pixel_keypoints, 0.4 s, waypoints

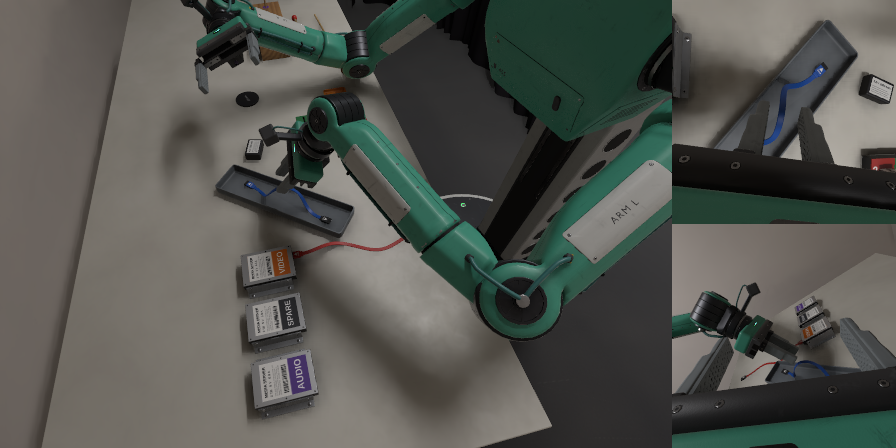R -212 -298 710, 23 83 -50, -90 38 23, 110. L -109 -90 736, -52 39 76, -11 -91 39, 30. Camera 647, -2 -57 -82

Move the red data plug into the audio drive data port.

R388221499420249499366296499 L498449412465496408469529393
